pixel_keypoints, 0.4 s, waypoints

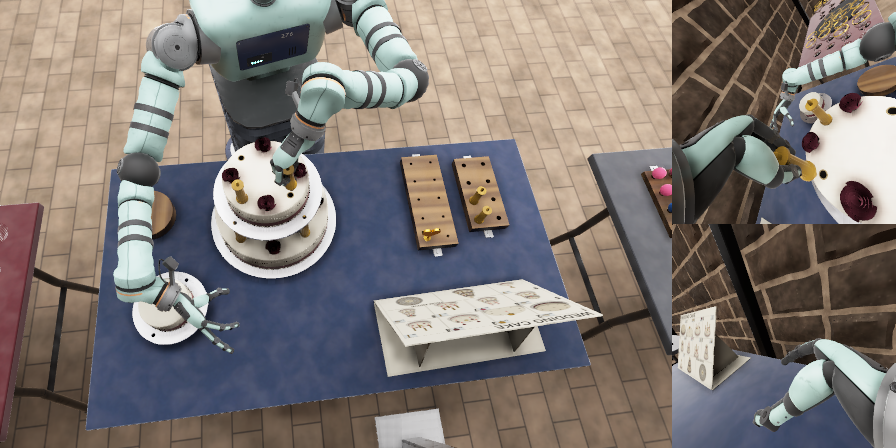R -238 189 945, 79 -5 61, 33 87 -36, 81, tips 13 -1 104, 18 79 105, 3 128 86. L -100 -104 876, -5 39 92, 62 -71 34, 12, tips 12 -24 104, 18 -49 106, 4 -50 105. Base. Camera 1117, 5 -39 -92

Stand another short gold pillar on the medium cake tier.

R338640500t500500500i500499500m500500500 L449385530454427524448437528t503482494i499514495m500505498 B500500500
